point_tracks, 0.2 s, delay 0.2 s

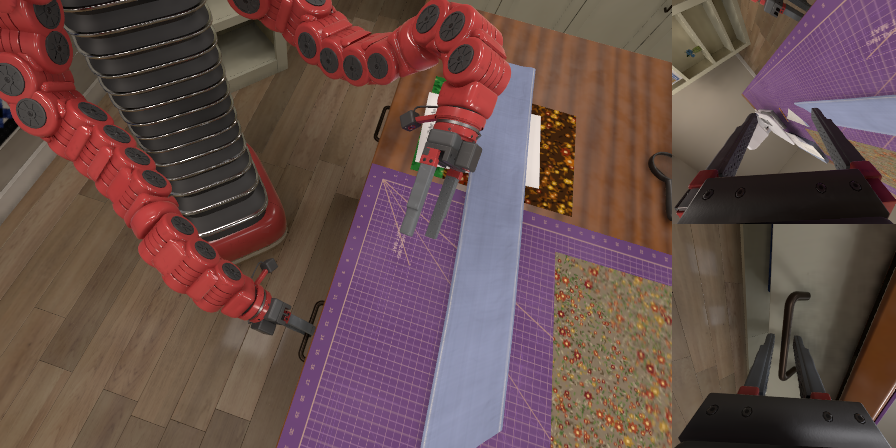R -49 227 778, 68 51 53, 67 -13 -73, 27. L 126 7 549, -30 94 13, 58 8 81, 80. Camera 848, 7 -42 -90
0: (266.9, 309.5, 0.715)
1: (304.7, 330.4, 0.796)
2: (318.6, 332.4, 0.761)
10: (448.2, 148.8, 0.534)
11: (433.1, 229.8, 0.590)
12: (406.0, 225.3, 0.509)

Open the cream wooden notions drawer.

0: (266.9, 309.4, 0.716)
1: (308.7, 330.9, 0.786)
2: (314.6, 331.8, 0.772)
10: (448.2, 148.7, 0.534)
11: (433.0, 229.7, 0.590)
12: (405.9, 225.2, 0.509)
